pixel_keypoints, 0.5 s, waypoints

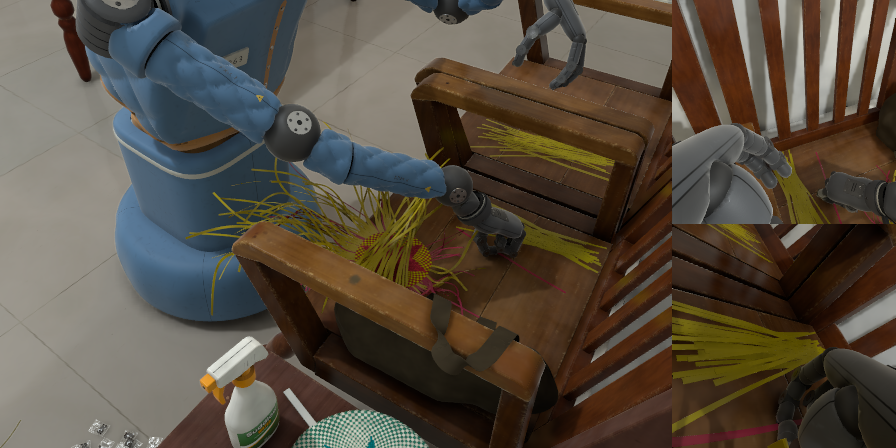R 323 61 1154, 8 78 62, 99 -12 2, 0, tips 18 41 106, 24 51 107, 6 45 64, -14 43 56. L 364 -277 1037, -47 79 39, -79 -58 21, 60, tips 17 -9 124, 27 -85 125, 6 -85 125, -16 -85 121. Camera 859, 0 -71 -71

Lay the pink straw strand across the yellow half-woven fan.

R665471497653543497666541497t501505498i500496498m500500500r500500500 L742177500682253499718285500t500500500i500500500m500500500r500500500
